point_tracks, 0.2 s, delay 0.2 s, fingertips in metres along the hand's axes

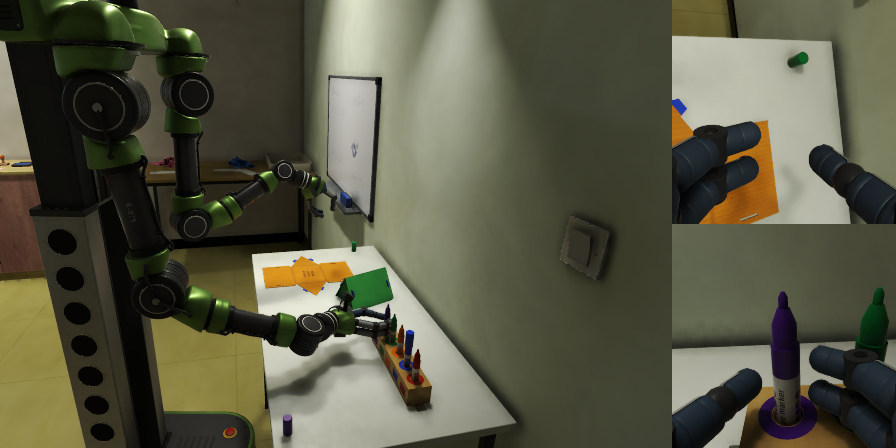R 128 260 1119, 96 7 26, 23 29 -93, 28, tips 0 -22 145, 12 24 146, -12 22 147. L -37 -51 1551, 38 68 63, 91 -38 -14, 29, tips 0 24 145, 12 -22 146, -12 -22 146. Base. Camera 1458, 3 -94 -34
0: (339.7, 319.5, 1.088)
1: (379.6, 315.5, 1.141)
2: (385.6, 324.4, 1.097)
3 thumb: (0.000, -0.022, 0.145)
4 index: (0.012, 0.024, 0.146)
5 middle: (-0.012, 0.022, 0.147)
10: (311.8, 185.5, 1.475)
11: (331.2, 206.6, 1.548)
12: (319.1, 211.7, 1.554)
13 thumb: (0.000, 0.024, 0.145)
14 index: (0.012, -0.022, 0.146)
15 middle: (-0.012, -0.022, 0.146)
base: (0.000, 0.000, 0.000)

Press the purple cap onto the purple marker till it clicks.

0: (335.4, 317.0, 1.082)
1: (375.7, 313.8, 1.136)
2: (381.6, 323.1, 1.090)
3 thumb: (0.000, -0.024, 0.145)
4 index: (0.012, 0.022, 0.147)
5 middle: (-0.012, 0.023, 0.147)
10: (311.7, 185.5, 1.475)
11: (331.1, 206.6, 1.548)
12: (319.1, 211.7, 1.554)
13 thumb: (0.000, 0.024, 0.146)
14 index: (0.012, -0.023, 0.147)
15 middle: (-0.012, -0.023, 0.147)
